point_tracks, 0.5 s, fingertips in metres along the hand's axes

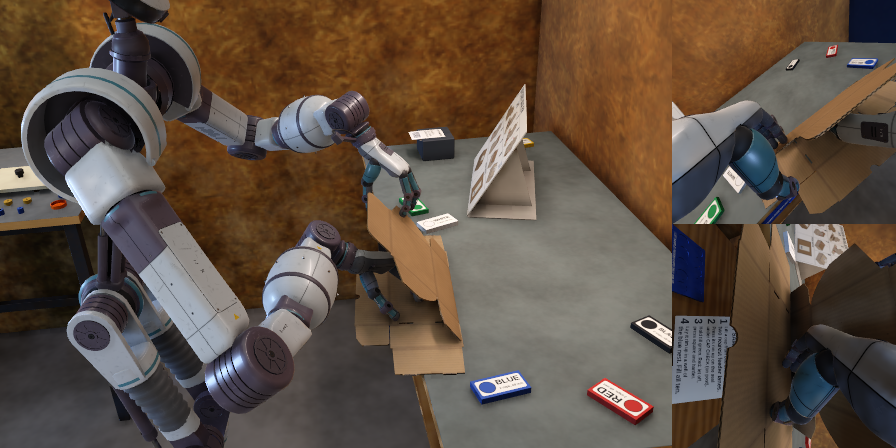R 160 183 1606, 58 81 -12, 70 -43 57, 67, tips 19 14 153, 27 101 154, 6 103 155. L 127 -44 1724, -3 92 39, -97 -13 22, 64, tips 21 -16 153, 30 -100 155, 6 -101 155. Base. Camera 946, -7 -88 -47
0: (373.8, 260.2, 1.620)
1: (391.9, 311.8, 1.581)
2: (416.4, 293.3, 1.631)
3 thumb: (0.019, 0.014, 0.153)
4 index: (0.027, 0.101, 0.154)
5 middle: (0.006, 0.103, 0.155)
10: (389.1, 159.2, 1.677)
11: (369.6, 203.4, 1.734)
12: (403.0, 207.5, 1.715)
13 thumb: (0.021, -0.016, 0.153)
14 index: (0.030, -0.100, 0.155)
15 middle: (0.006, -0.101, 0.155)
base: (0.000, 0.000, 0.000)

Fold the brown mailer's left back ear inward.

0: (375.5, 263.5, 1.622)
1: (392.3, 315.6, 1.581)
2: (417.4, 297.4, 1.633)
3 thumb: (0.021, 0.014, 0.154)
4 index: (0.030, 0.102, 0.154)
5 middle: (0.006, 0.102, 0.155)
10: (444.5, 141.5, 1.646)
11: (416.8, 184.3, 1.701)
12: (450.9, 192.1, 1.689)
13 thumb: (0.021, -0.015, 0.153)
14 index: (0.029, -0.101, 0.155)
15 middle: (0.006, -0.101, 0.154)
